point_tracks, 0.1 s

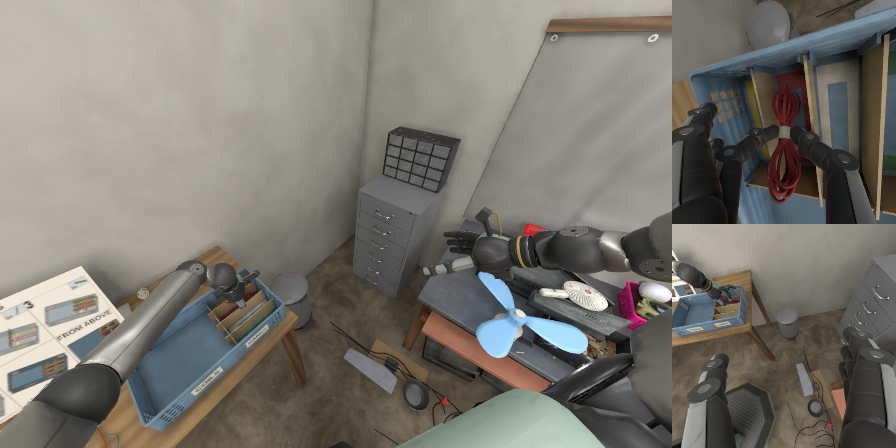R 257 76 548, -59 15 79, 70 -39 59, 126, tips 0 -75 145, 23 74 147, 0 74 147, -23 74 147. L -358 271 837, -14 52 84, 53 76 -38, 10, tips 0 15 145, 23 -80 144, 0 -12 146, -23 -81 144. Base. Camera 815, 0 -77 -64
0: (497.2, 251.8, 0.452)
1: (426.3, 269.5, 0.504)
2: (451.8, 241.0, 0.591)
3: (0.000, -0.075, 0.145)
4: (0.023, 0.074, 0.147)
5: (0.000, 0.074, 0.147)
6: (-0.023, 0.074, 0.147)
10: (230.9, 286.4, 0.736)
11: (240.6, 298.9, 0.831)
12: (237.7, 291.9, 0.843)
13: (0.000, 0.015, 0.145)
14: (0.023, -0.080, 0.144)
15: (0.000, -0.012, 0.146)
16: (-0.023, -0.081, 0.144)
base: (0.000, 0.000, 0.000)

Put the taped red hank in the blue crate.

0: (497.2, 251.9, 0.452)
1: (426.3, 269.6, 0.504)
2: (451.8, 241.0, 0.591)
10: (230.6, 286.6, 0.735)
11: (239.9, 297.9, 0.832)
12: (237.9, 293.2, 0.840)
13: (0.000, 0.009, 0.142)
15: (0.000, -0.004, 0.143)
